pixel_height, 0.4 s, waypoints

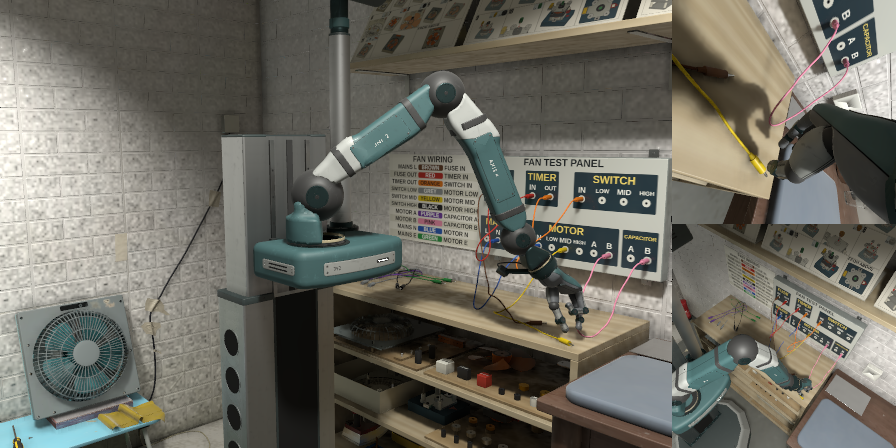R 526 415 1315, 14 94 -30, 91 0 41, 13, tips 15 27 124, 15 67 125, 7 44 74. Base. Camera 457, 0 14 99, 100 1 0

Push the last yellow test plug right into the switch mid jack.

R567329032500500500501t500500500i500500500m500500500 B500500500
